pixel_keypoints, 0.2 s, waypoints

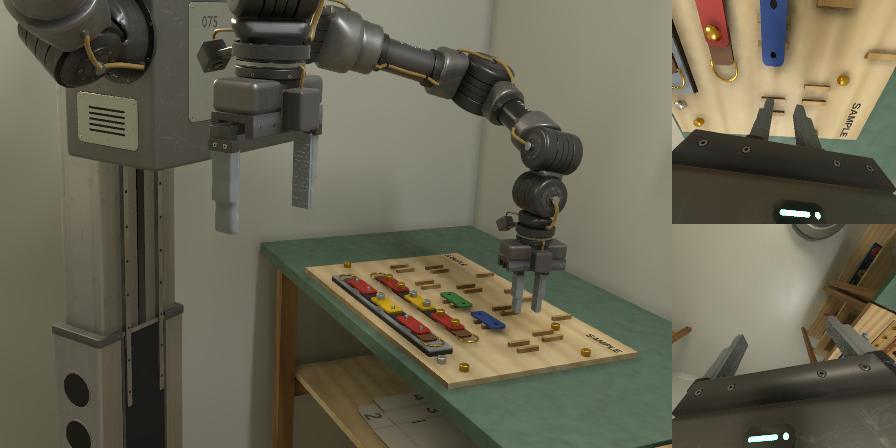R -65 -16 812, -5 96 26, 52 -20 83, 110. L 347 148 1574, -5 96 26, 97 -2 25, 28. Base. Camera 627, 5 -96 -27

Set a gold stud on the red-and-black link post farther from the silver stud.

R434281500 L728534483733629483708631483 B500500500
